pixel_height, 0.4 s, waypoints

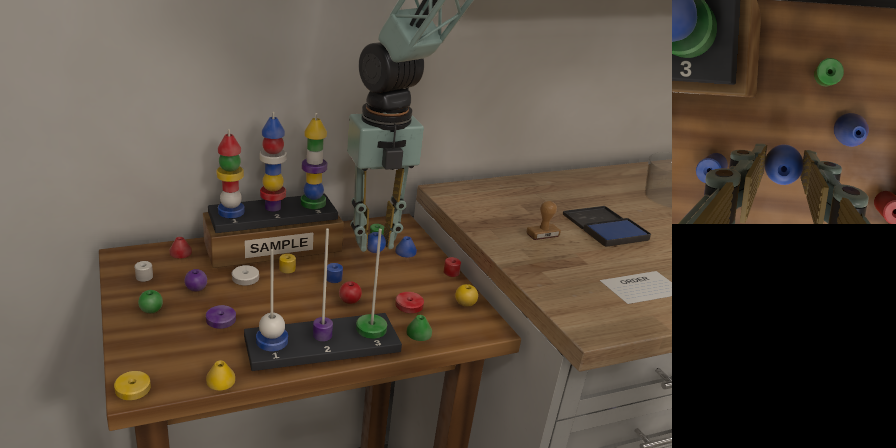R 108 649 1161, 0 100 1, 97 0 25, 41. Base. Camera 720, 2 47 88, 100 -5 0

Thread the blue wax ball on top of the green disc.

R377209154499500499494 B500500500
